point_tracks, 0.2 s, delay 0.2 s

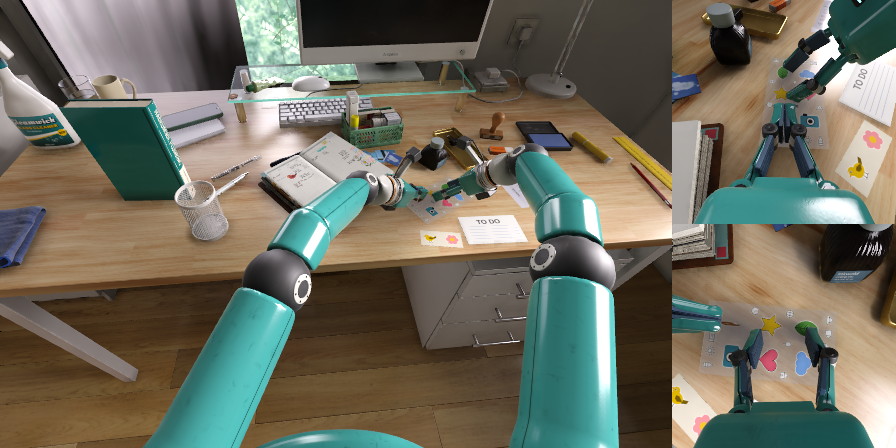R 292 -90 848, -40 15 90, 76 -49 42, 56. L 215 -80 809, 71 -3 71, 56 63 -54, 0. Camera 604, 0 -65 -76
0: (481.1, 176.6, 0.740)
1: (435.5, 195.9, 0.832)
2: (453.0, 183.2, 0.864)
10: (392.0, 189.6, 0.725)
11: (422.2, 193.8, 0.804)
12: (416.7, 189.3, 0.815)

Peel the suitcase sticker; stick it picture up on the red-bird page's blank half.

0: (479.7, 178.5, 0.745)
1: (434.8, 197.6, 0.838)
2: (452.2, 185.0, 0.870)
10: (393.2, 185.2, 0.715)
11: (423.7, 190.1, 0.794)
12: (417.9, 185.4, 0.805)
